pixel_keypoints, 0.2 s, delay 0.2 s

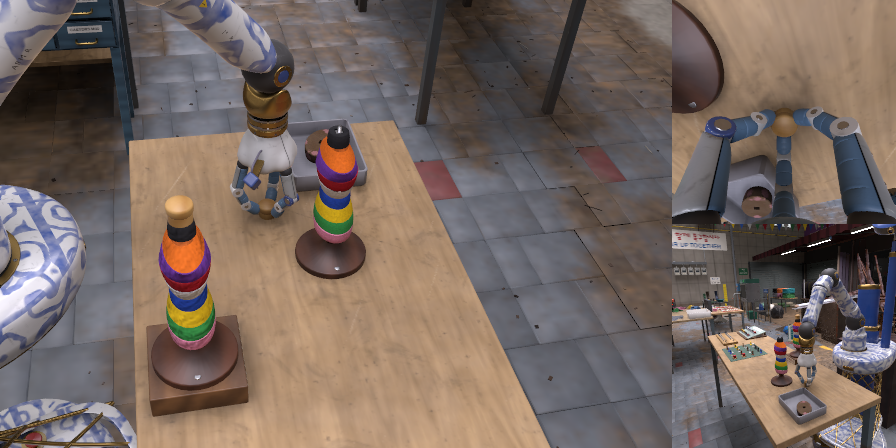R -111 -32 1203, -6 75 66, -76 -47 45, 23, tips 0 -19 146, 17 10 146, -17 10 146. Base. Camera 1610, 6 -74 -67

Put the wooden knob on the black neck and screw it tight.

R431348478438449483425437477t500511495i485491492m516492492 B500500500
